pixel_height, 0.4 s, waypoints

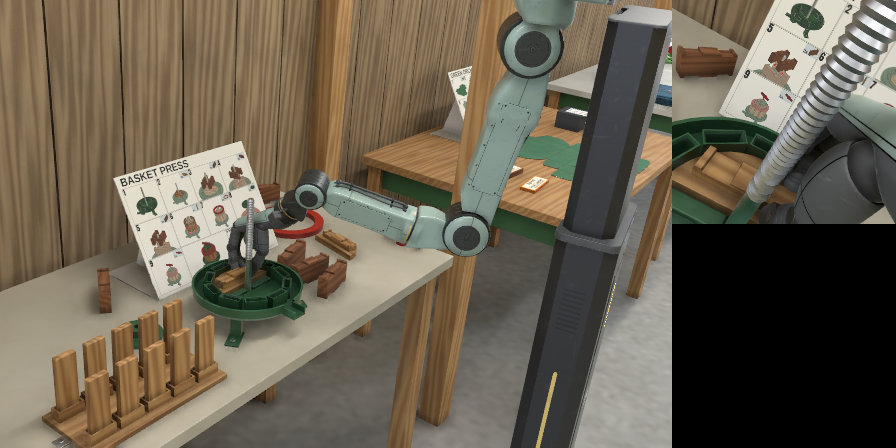R -146 832 1570, -15 98 -12, -79 -5 61, 20, tips 20 34 149, 31 73 151, 8 73 149, -14 52 67. Base. Camera 930, 3 41 91, 100 -8 0

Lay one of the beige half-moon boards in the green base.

R244265098500500500502t500499500i500501500m500501500r500500500 B500500500
